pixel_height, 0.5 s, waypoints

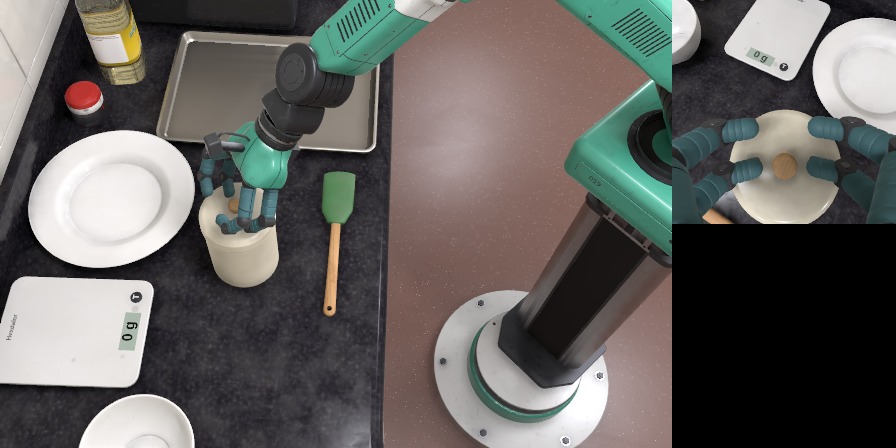R -146 839 516, -52 81 -26, -44 0 90, 36, tips 18 -26 130, 18 26 131, -18 26 131, -18 -26 131. Camera 1002, 1 86 51, 100 -2 0

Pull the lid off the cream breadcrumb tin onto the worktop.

R221209163500500500480t500511500i500492500m500492500r500508500
